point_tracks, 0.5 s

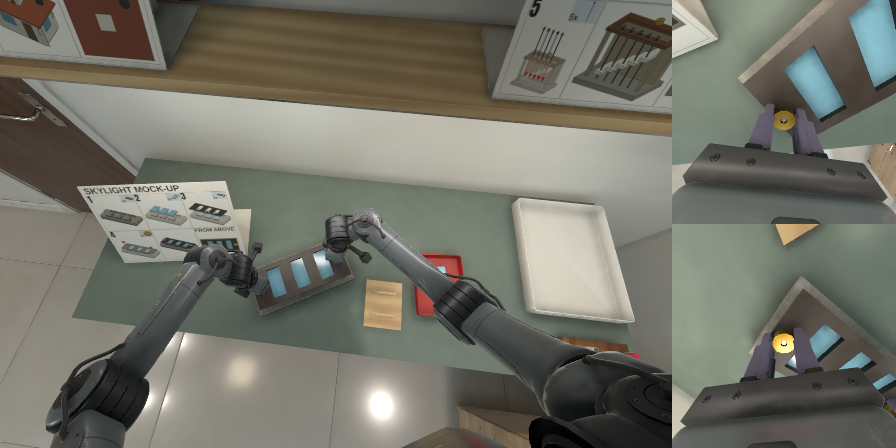R 8 102 928, 0 40 92, -37 85 -37, 29. L -241 194 889, 0 39 92, 90 40 -17, 29. Base. Camera 975, 0 -40 -92
0: (337.9, 242.1, 0.818)
1: (340.4, 248.0, 0.937)
2: (334.8, 261.4, 0.919)
10: (245.8, 277.3, 0.779)
11: (263.6, 289.4, 0.885)
12: (250.2, 282.5, 0.893)
base: (0.000, 0.000, 0.000)

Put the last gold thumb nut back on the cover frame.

0: (338.1, 242.4, 0.820)
1: (343.6, 254.2, 0.931)
2: (331.7, 255.5, 0.929)
10: (246.0, 278.0, 0.780)
11: (256.8, 292.8, 0.883)
12: (257.4, 280.3, 0.898)
